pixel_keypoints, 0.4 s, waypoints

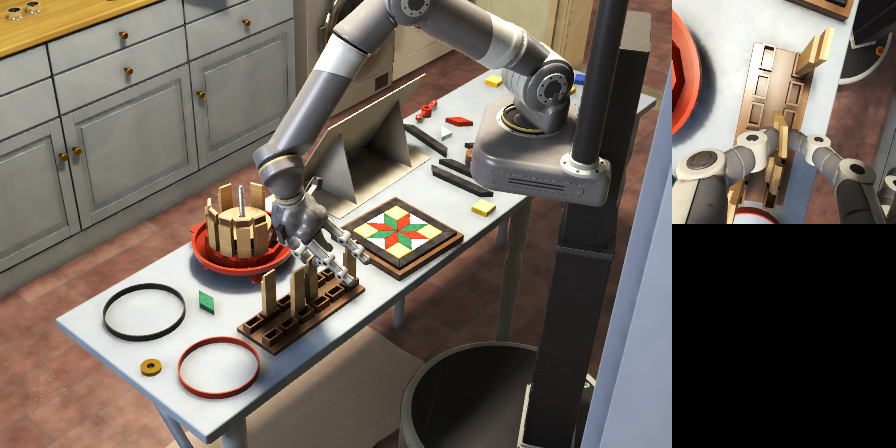R -53 71 1997, 20 68 70, 84 25 -48, 3, tips 0 -16 175, 30 122 159, 0 11 177, -30 119 162. Base. Camera 2147, 1 -81 -58

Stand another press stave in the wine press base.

R455434483466493483473496484t500514494i500488510m500479490r500491507 B500500500
